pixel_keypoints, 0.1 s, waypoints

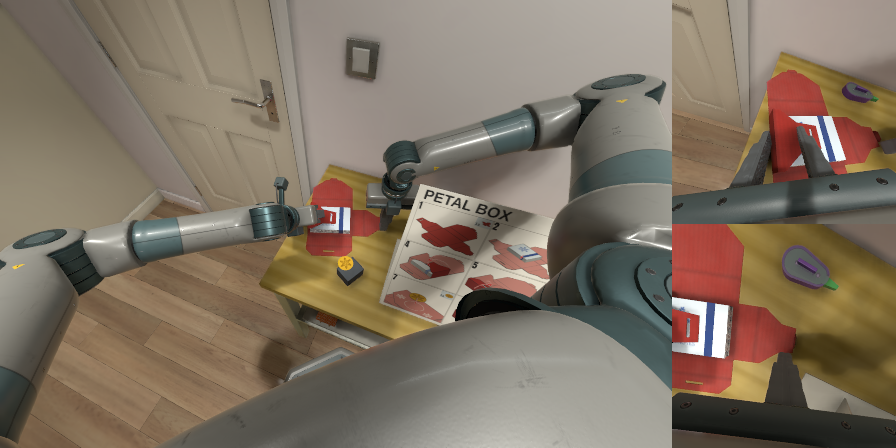R 142 4 755, 0 52 85, 100 4 -2, 0. L -70 -27 773, 28 -9 96, 95 -14 -29, 44. Base. Head -22 55. Camera 660, 0 -56 -83

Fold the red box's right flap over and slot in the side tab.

R563468514552503510558504510 L460490507484485508468489504 B500500500 E500499
